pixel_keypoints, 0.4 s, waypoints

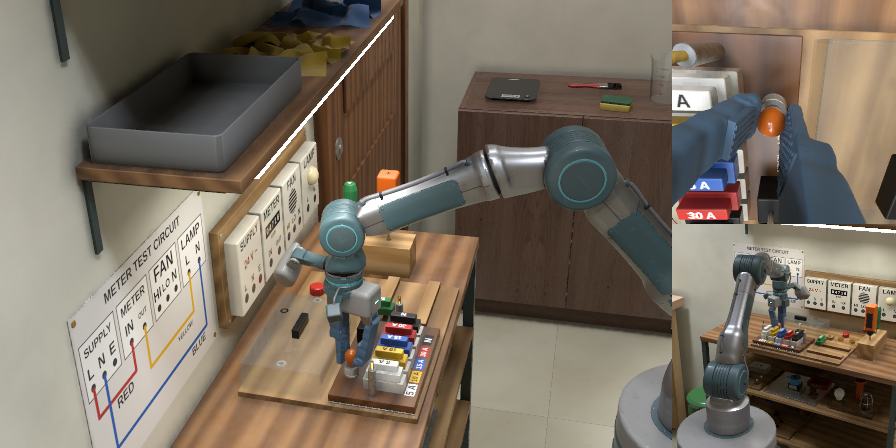R 18 227 1571, 3 89 45, -86 -21 47, 21. Base. Camera 984, -4 -89 -45

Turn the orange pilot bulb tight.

R508600498522695496495681500 B500501500
